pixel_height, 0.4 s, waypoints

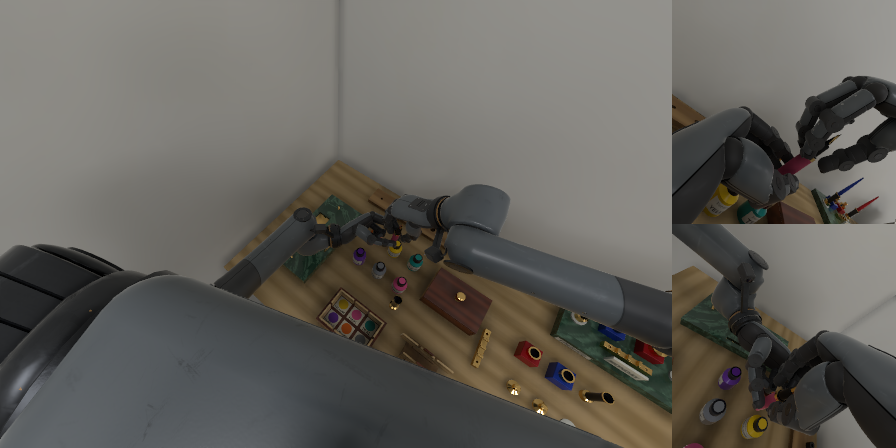R 147 538 288, 2 100 0, -66 1 75, 19, tips 17 29 124, 25 65 125, 6 65 124, -13 40 66. L 145 585 296, 86 1 -50, -50 1 -86, 8, tips 17 -34 123, 25 -59 124, 6 -58 124, -14 -43 56. Base. Head 20 60. Camera 729, 0 87 50, 100 0 0

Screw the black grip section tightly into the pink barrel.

R399230193499419500500t500500500i500500500m500500500r500500500 L392237143501500500492t502481494i499512495m500506497r500501500 B500500500 E499499
